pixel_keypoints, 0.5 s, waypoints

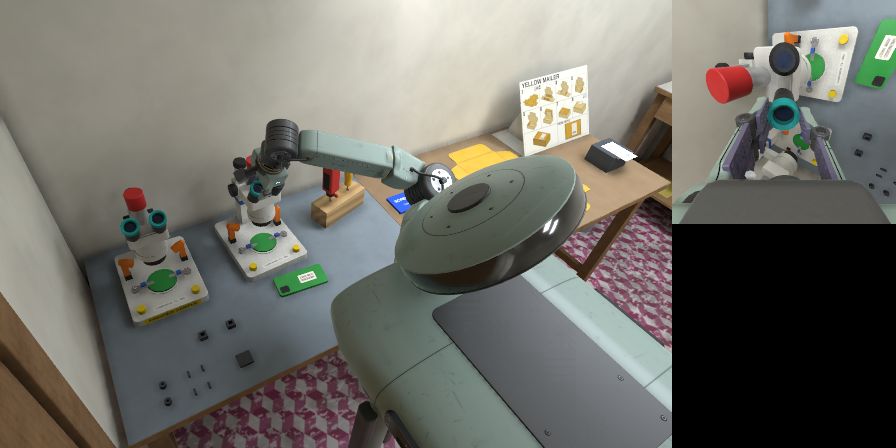R -195 -95 1132, -34 31 89, 45 88 -13, 37. Base. Camera 1036, 6 -72 -69

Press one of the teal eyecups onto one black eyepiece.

R430417512420441509423452513 B500500500
